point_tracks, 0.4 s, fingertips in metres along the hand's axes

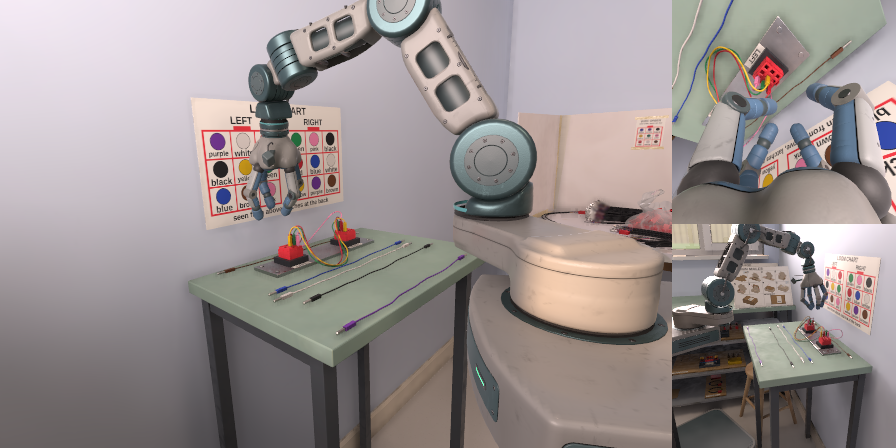R -132 -43 823, -2 90 43, -72 -31 62, 33, tips 0 -26 158, 52 0 161, 0 26 158, -26 0 158. Base. Camera 1120, -4 -98 -22
0: (274.6, 152.3, 0.771)
1: (284.4, 207.5, 0.807)
2: (270.0, 200.9, 0.839)
3 thumb: (0.000, -0.026, 0.158)
4 index: (0.052, 0.000, 0.161)
5 middle: (0.000, 0.026, 0.158)
6 ring: (-0.026, 0.000, 0.158)
base: (0.000, 0.000, 0.000)

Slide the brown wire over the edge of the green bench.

0: (269.3, 174.3, 0.777)
1: (256.6, 223.6, 0.822)
2: (249.0, 213.9, 0.842)
3 thumb: (0.000, -0.017, 0.158)
4 index: (0.046, 0.000, 0.158)
5 middle: (0.000, 0.018, 0.158)
6 ring: (-0.016, 0.000, 0.158)
